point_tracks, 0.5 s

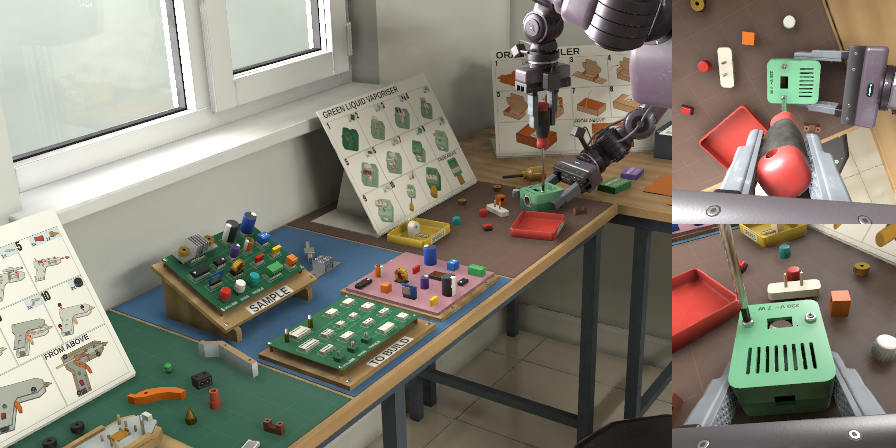R 485 -59 2099, -78 60 -17, -42 -29 86, 66. L 453 -226 2003, 7 93 35, 93 -19 31, 33. Base. Camera 1478, -6 -93 -36
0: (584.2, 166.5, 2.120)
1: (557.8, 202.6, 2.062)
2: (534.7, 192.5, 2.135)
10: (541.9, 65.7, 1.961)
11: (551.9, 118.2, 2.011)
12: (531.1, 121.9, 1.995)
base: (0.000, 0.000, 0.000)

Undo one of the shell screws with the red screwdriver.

0: (584.2, 166.4, 2.120)
1: (556.4, 201.8, 2.066)
2: (536.0, 193.0, 2.131)
10: (540.8, 68.2, 1.959)
11: (539.6, 120.1, 2.021)
12: (541.6, 125.1, 1.981)
